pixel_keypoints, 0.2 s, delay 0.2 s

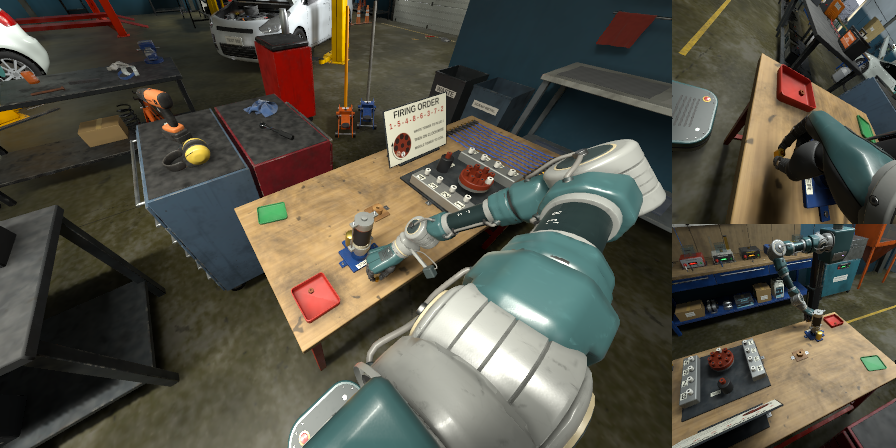R 134 175 727, 1 64 77, -98 15 -11, 1, tips 15 36 124, 16 59 126, 7 44 67, -10 40 60, -21 39 54. Base. Head -38 50. Camera 1550, 0 -64 -77

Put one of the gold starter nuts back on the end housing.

R547521397543556411540557411t501511496i502488496m500500495r500501498l500502497 B500500500 E501500
